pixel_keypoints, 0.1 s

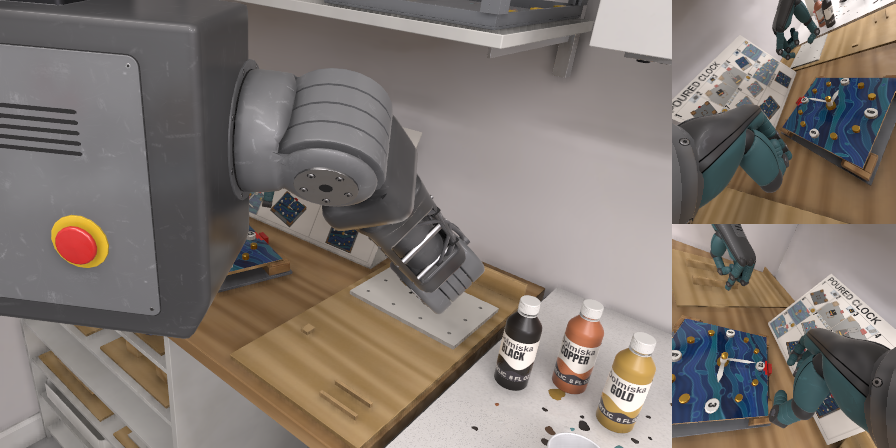R -135 -46 1120, -12 89 44, -10 -45 89, 27, tips 16 18 106, 16 76 108, 6 43 74, -10 40 66. L -365 -106 1255, -7 89 45, -100 -4 -6, 0, tips 21 -44 80, 18 -48 125, 7 -44 74, -10 -40 66. Base. Camera 1522, 6 -89 -45

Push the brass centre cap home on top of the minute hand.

R454377492452475490451458495t500499501i500500500m500500500r500500500 L328346500t500500500i500500500m500500500r500500501 B500500500
